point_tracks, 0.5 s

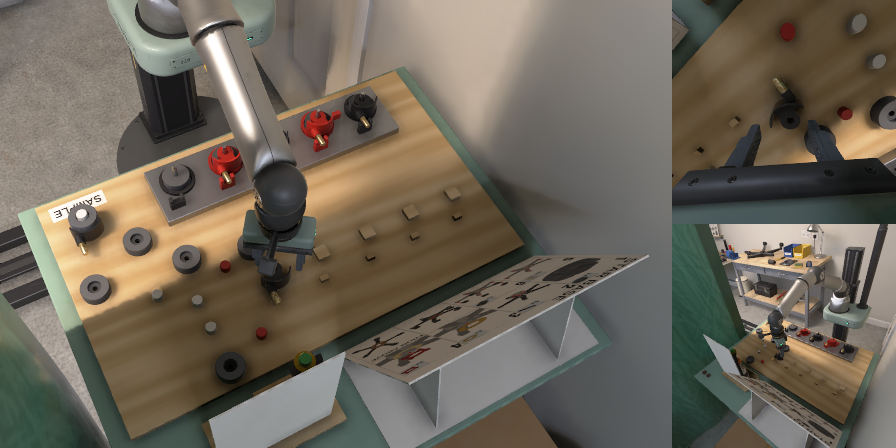R -96 62 1261, -7 50 86, -99 -12 -2, 59. Camera 1988, 7 -50 -86
0: (278.9, 224.1, 1.158)
1: (301.2, 262.0, 1.262)
2: (255.2, 256.6, 1.261)

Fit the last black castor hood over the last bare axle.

0: (277.8, 233.3, 1.186)
1: (299.6, 270.3, 1.290)
2: (254.8, 263.7, 1.290)
